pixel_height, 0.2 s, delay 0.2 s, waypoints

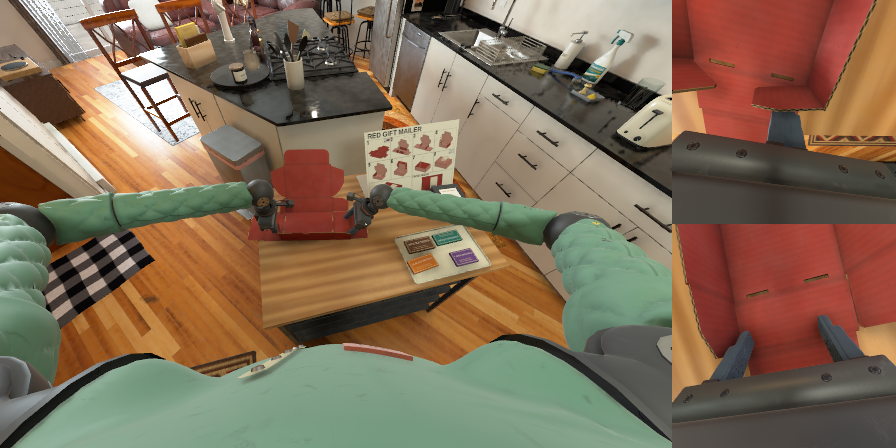R 49 760 533, -55 83 0, -1 0 100, 81. L -242 735 493, 0 100 0, 2 0 -100, 0. Base. Head -3 54. Camera 778, 0 82 58, 100 0 0

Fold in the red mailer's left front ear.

R346226005500501499501 L289230039500501500500 B500500500 E501499
